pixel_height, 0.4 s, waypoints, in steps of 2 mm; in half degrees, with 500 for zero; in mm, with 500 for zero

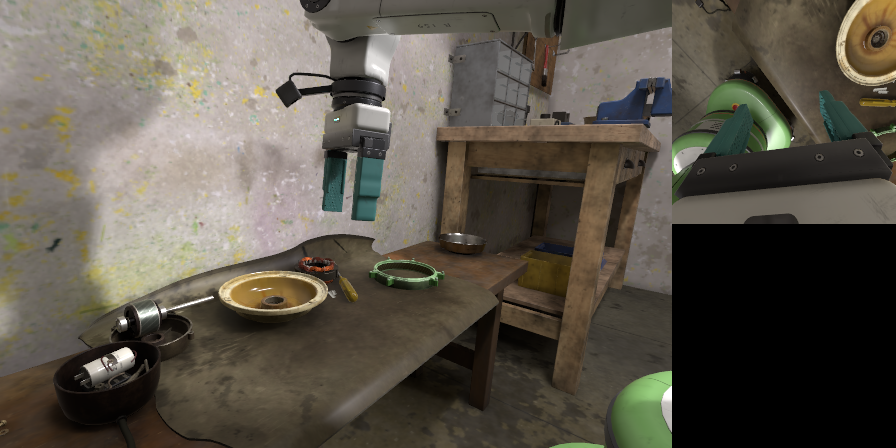R 17 73 478, -6 100 -8, -39 5 92, 85. Camera 766, 1 20 98, 100 -3 0

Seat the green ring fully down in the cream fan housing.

R379222328509543517442
